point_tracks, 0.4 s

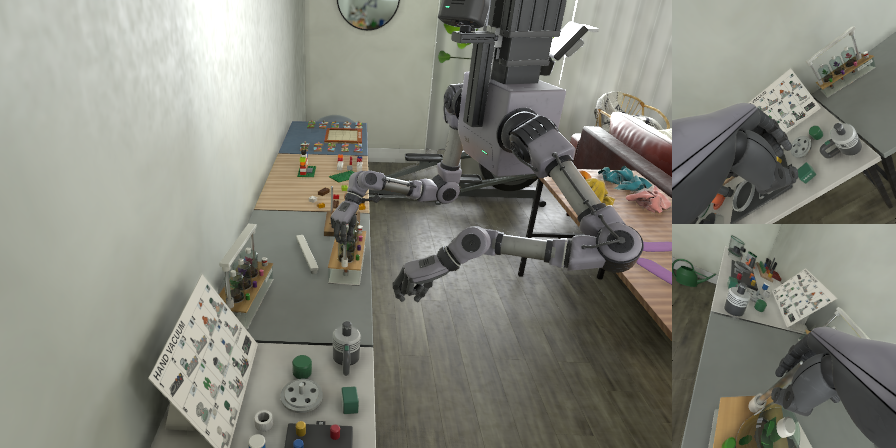R 36 57 1845, -2 93 36, -60 28 -75, 15, tips 15 32 124, 22 62 125, 5 63 125, -12 42 58, -27 39 54. L 192 186 1310, -18 87 46, 98 18 4, 23, tips 15 -28 124, 22 -66 125, 5 -66 125, -11 -40 66, -27 -38 60. Base. Camera 1092, 1 -89 -46
0: (345.7, 207.7, 1.802)
1: (347.7, 237.2, 1.858)
2: (342.0, 240.2, 1.832)
3: (0.015, 0.032, 0.124)
4: (0.022, 0.062, 0.125)
5: (0.005, 0.063, 0.125)
6: (-0.012, 0.042, 0.058)
7: (-0.027, 0.039, 0.054)
10: (421.0, 256.0, 1.254)
11: (417.1, 296.2, 1.311)
12: (400.8, 293.3, 1.309)
13: (0.015, -0.028, 0.124)
14: (0.022, -0.066, 0.125)
15: (0.005, -0.066, 0.125)
16: (-0.011, -0.040, 0.066)
17: (-0.027, -0.038, 0.060)
base: (0.000, 0.000, 0.000)

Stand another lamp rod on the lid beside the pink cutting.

0: (345.9, 203.3, 1.794)
1: (349.0, 232.7, 1.853)
2: (342.2, 236.3, 1.821)
3: (0.015, 0.028, 0.124)
4: (0.022, 0.065, 0.125)
5: (0.005, 0.066, 0.125)
6: (-0.012, 0.040, 0.065)
7: (-0.027, 0.038, 0.059)
10: (420.9, 256.1, 1.254)
11: (417.0, 296.3, 1.311)
12: (400.6, 293.3, 1.309)
14: (0.022, -0.065, 0.125)
